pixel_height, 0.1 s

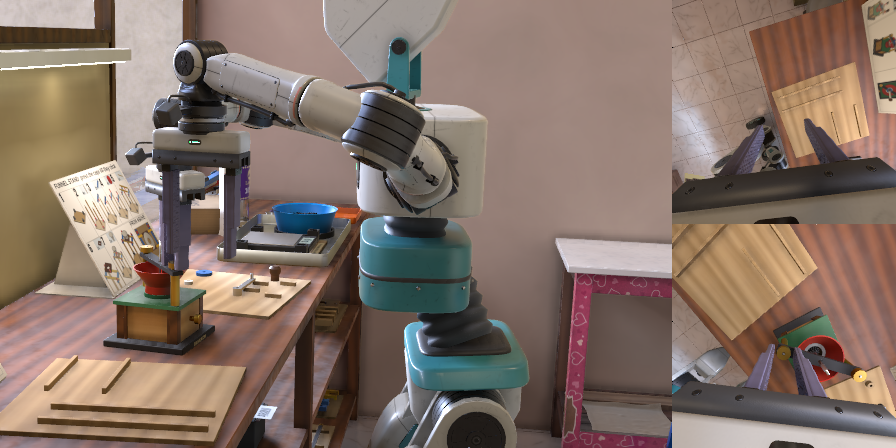R -276 403 1688, 0 100 0, -64 0 77, 35. L -183 300 1344, 0 100 0, -97 0 25, 75. Base. Camera 573, 1 19 98, 100 -3 0

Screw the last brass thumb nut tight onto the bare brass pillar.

R174260170500469500479 L200246273 B500500500
